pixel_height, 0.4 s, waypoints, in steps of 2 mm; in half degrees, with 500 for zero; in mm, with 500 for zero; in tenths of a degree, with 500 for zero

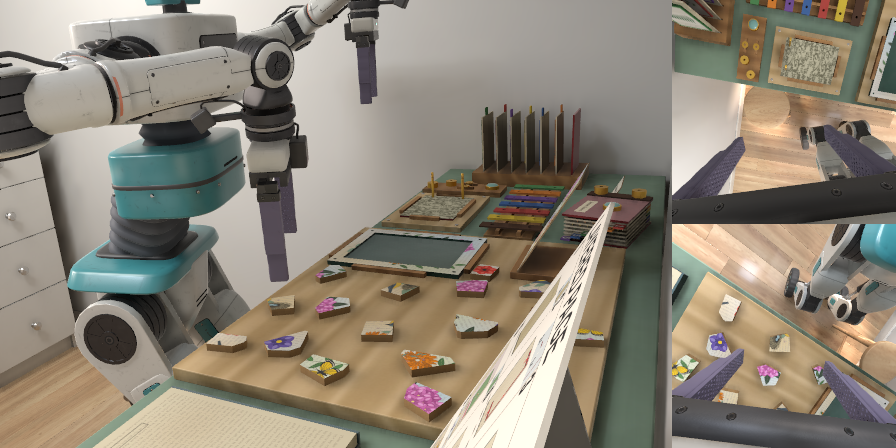R -95 288 839, -1 99 16, 3 -16 99, 128. L 65 149 1451, 0 100 0, -15 0 -99, 128. Base. Camera 1203, -2 30 96, 100 7 0

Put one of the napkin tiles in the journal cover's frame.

R285248453486481498500 L368094527
